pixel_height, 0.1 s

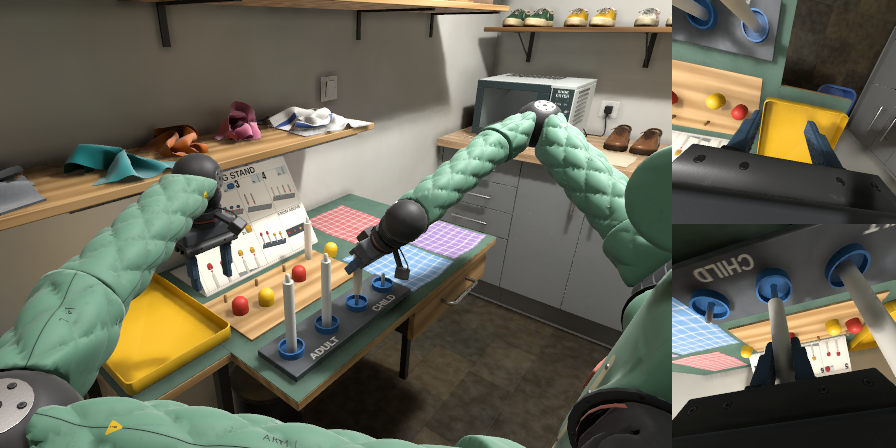R 42 520 888, -47 77 43, -67 0 -74, 21. L -248 453 733, 0 100 1, -68 1 -74, 60. Base. Camera 645, 0 42 91, 100 0 0

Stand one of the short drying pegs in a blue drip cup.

R353269115500500500480 L211276193 B500500500
